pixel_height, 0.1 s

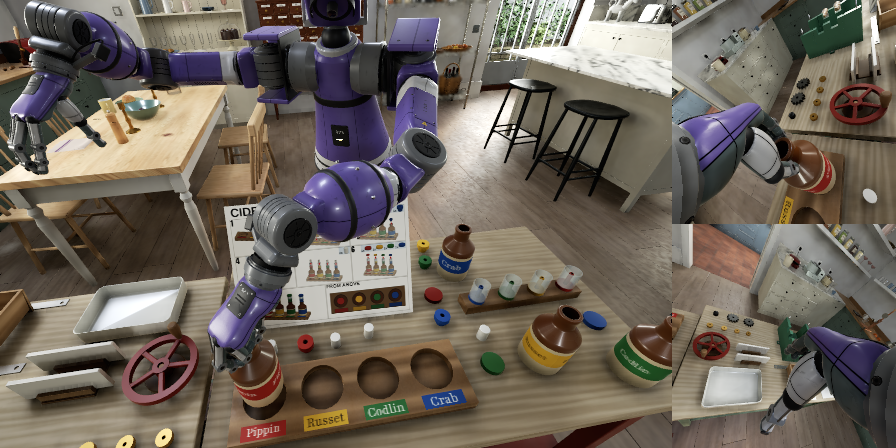R -519 234 536, 0 100 0, -36 0 -93, 96, tips 15 -12 123, 21 106 124, 4 106 125, -13 107 122. L -157 445 251, 0 100 1, 65 -1 76, 28, tips 19 -25 124, 21 -70 125, 7 -67 125, -10 -43 56. Base. Camera 643, -2 62 78, 100 4 0

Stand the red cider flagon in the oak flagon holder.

R071152409500500500500t500500500 L245350194499500500485t502454477i499527490m499522490r500500500 B500500500
